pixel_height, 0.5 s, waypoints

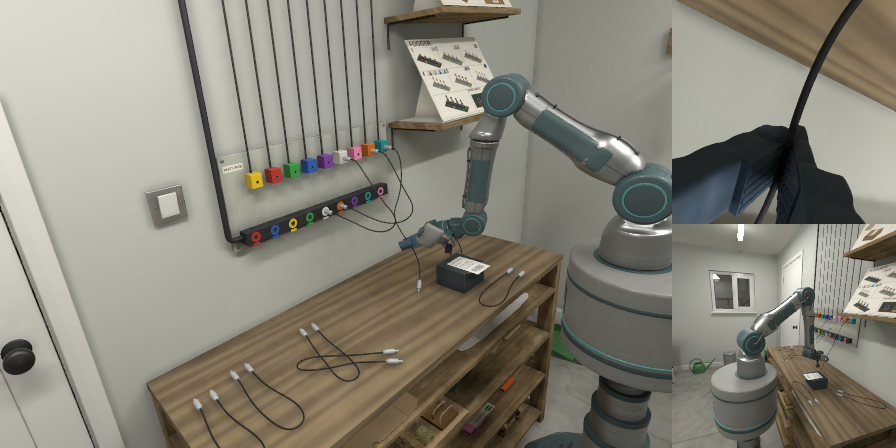R 180 578 1289, -82 42 39, -43 0 -90, 0. Base. Camera 716, -3 35 94, 100 9 0

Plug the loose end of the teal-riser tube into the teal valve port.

R403244139500500500500 B500500500
